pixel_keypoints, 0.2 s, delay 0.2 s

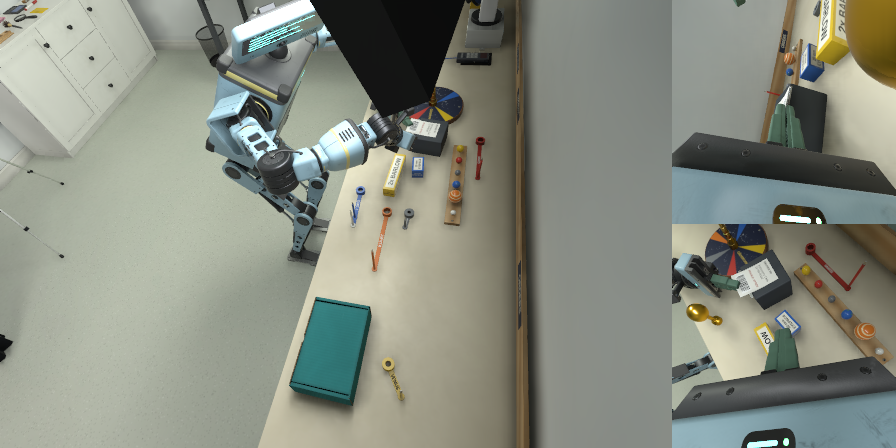R 233 -265 1249, 52 0 86, 77 45 -46, 0. L 280 -383 1472, 45 75 -49, 2 54 84, 0. Base. Camera 1082, -14 -58 -80

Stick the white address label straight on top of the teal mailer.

R556367500 L554303475570333471571323465 B500500500
